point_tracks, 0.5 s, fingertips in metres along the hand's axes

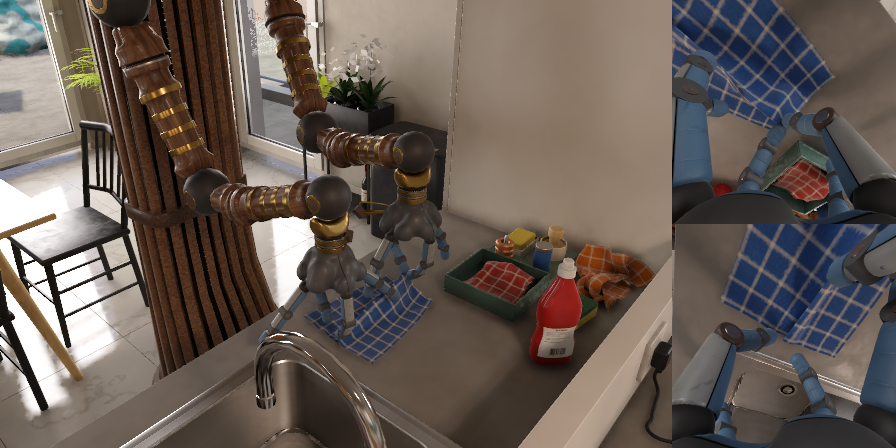R -5 200 1155, 3 88 48, 46 41 -78, 34, tips 0 -27 179, 146 0 158, 0 27 179, -146 0 157. L 161 105 1271, 2 88 48, -61 -37 70, 0, tips 0 10 176, 116 0 177, 0 -9 175, -116 0 177. Base. Camera 1686, -3 -88 -48
0: (330.7, 272.5, 1.097)
1: (326.6, 315.0, 1.176)
2: (338.9, 329.8, 1.134)
3 thumb: (0.000, -0.027, 0.179)
4 index: (0.146, 0.000, 0.158)
5 middle: (0.000, 0.027, 0.179)
6 ring: (-0.146, 0.000, 0.157)
10: (409.6, 222.9, 1.213)
11: (404.3, 268.5, 1.278)
12: (410.6, 272.4, 1.264)
13 thumb: (0.000, 0.010, 0.176)
14 index: (0.116, 0.000, 0.177)
15 middle: (0.000, -0.009, 0.175)
16 ring: (-0.116, 0.000, 0.177)
base: (0.000, 0.000, 0.000)

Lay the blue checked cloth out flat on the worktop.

0: (337.5, 273.6, 1.099)
1: (331.0, 316.6, 1.176)
2: (347.2, 329.8, 1.138)
4 index: (0.146, 0.000, 0.157)
6 ring: (-0.145, 0.000, 0.157)
10: (407.0, 234.6, 1.230)
11: (401.9, 279.0, 1.295)
12: (408.2, 282.9, 1.281)
13 thumb: (0.000, 0.006, 0.174)
14 index: (0.115, 0.000, 0.177)
15 middle: (0.000, -0.002, 0.170)
